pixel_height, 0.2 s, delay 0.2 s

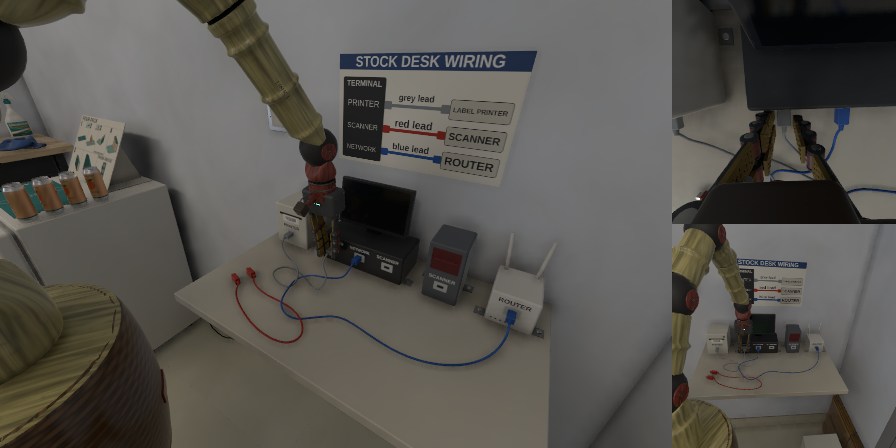R -17 428 670, 7 99 11, 84 0 -54, 25. Base. Camera 483, 0 47 88, 100 -1 0

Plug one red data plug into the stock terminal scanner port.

R325241080499497501500 B500500500
